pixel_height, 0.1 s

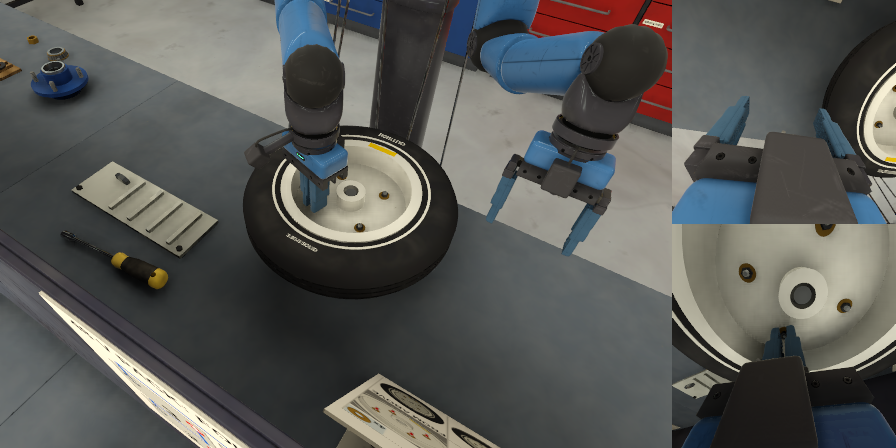R -20 523 481, 0 100 0, 66 0 -75, 9. L 280 454 375, -13 97 -21, -85 0 53, 94. Base. Camera 638, 2 77 64, 100 -3 0

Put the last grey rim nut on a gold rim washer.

R314199114500557500491 L530227184500500500501 B500500500
